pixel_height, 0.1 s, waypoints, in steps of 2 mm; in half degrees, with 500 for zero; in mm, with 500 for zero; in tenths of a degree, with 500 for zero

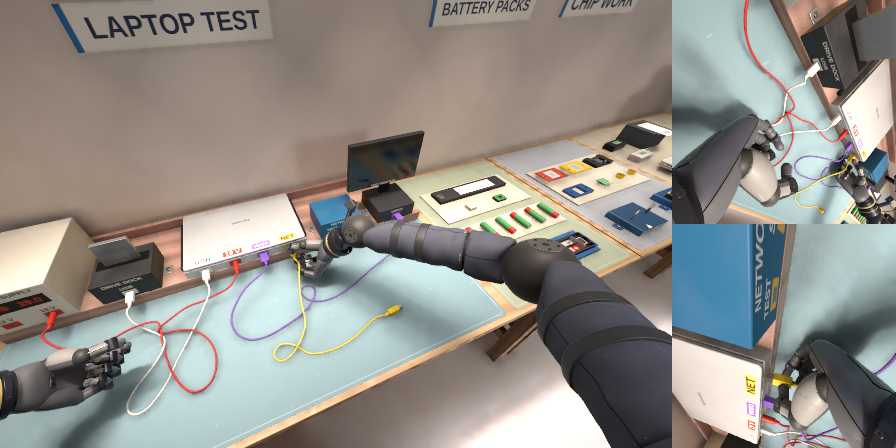R -122 541 452, -98 17 13, 17 98 5, 2, tips 17 34 106, 18 57 109, 7 45 63, -10 43 56, -22 41 51. L -354 472 197, 82 18 54, 35 -90 -24, 11, tips 18 -29 106, 17 -65 107, 6 -44 74, -10 -40 66, -21 -39 59. Base. Camera 1404, 0 69 72, 100 0 0

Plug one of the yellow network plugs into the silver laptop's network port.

R287252433495500501498t504522487i505478484m500499501r500499501l500500500 L131342466499500499501t500501500i500500500m500500500r500500500l501500499 B500500500
